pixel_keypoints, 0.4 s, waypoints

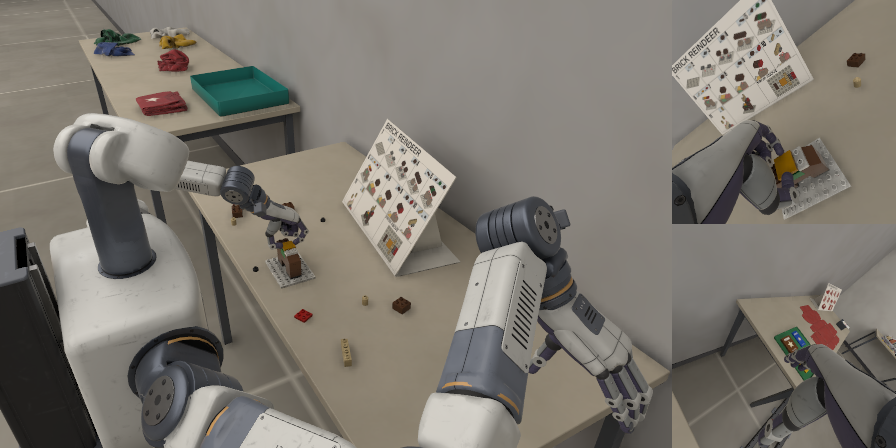R 302 201 660, 2 85 53, 80 30 -52, 96, tips 15 -12 123, 21 106 124, 4 106 125, -13 107 122, -28 104 102. L -124 60 1386, 5 88 47, -90 25 -36, 16, tips 17 -25 107, 18 -67 109, 6 -45 63, -10 -43 56, -22 -42 51. Base. Camera 853, -2 -85 -53

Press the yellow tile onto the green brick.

R764630500 L447478505447540507455537503t501491496i501509496m500500501r500499500l500500500
